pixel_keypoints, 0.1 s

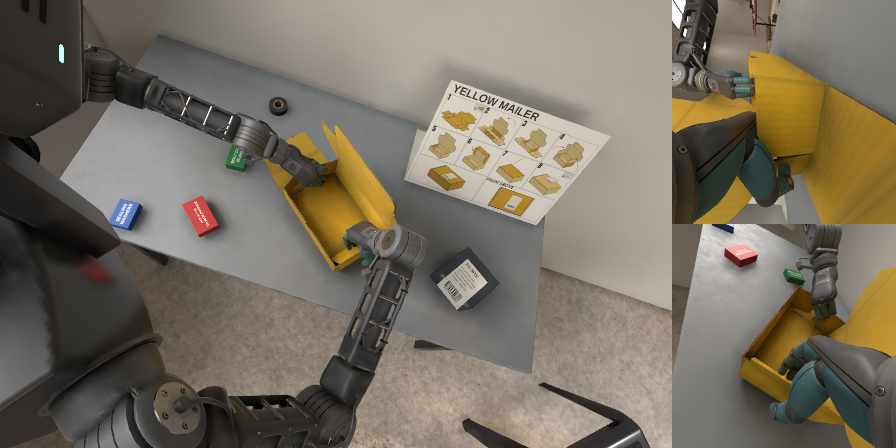R 58 76 900, -1 51 86, -56 -72 41, 43, tips 15 19 124, 24 76 126, 6 77 125, -10 40 66. L -38 -147 984, 59 -17 79, -55 -80 23, 0, tips 17 -35 107, 20 -49 106, 6 -45 63, -10 -43 56. Base. Camera 913, 14 -34 -93

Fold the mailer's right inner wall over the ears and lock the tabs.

R525510506528558505516534502t500499500i500498500m500499500r500500500 L456424504481414505487426503t503477483i503517487m500500501r500500500 B500500500
